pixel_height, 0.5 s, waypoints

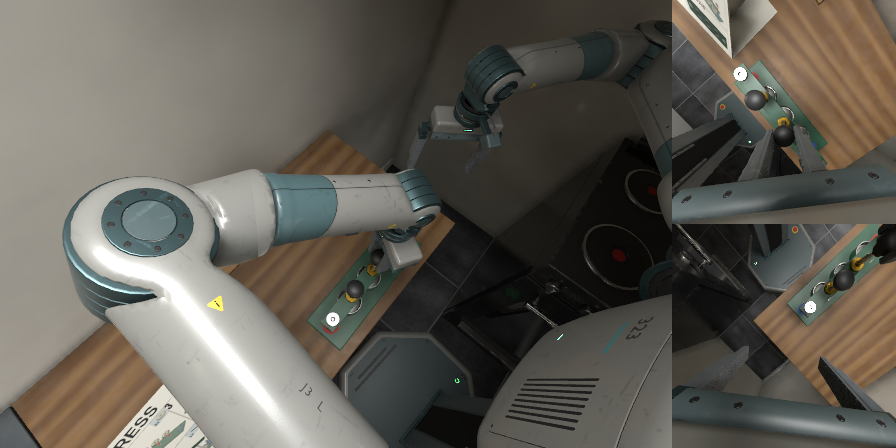R 282 647 452, 0 100 0, -100 0 1, 128. L 131 678 233, 0 100 0, -33 0 94, 36. Base. Camera 876, 5 91 41, 100 -6 0

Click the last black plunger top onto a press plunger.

R439164229 L378257197500500500464
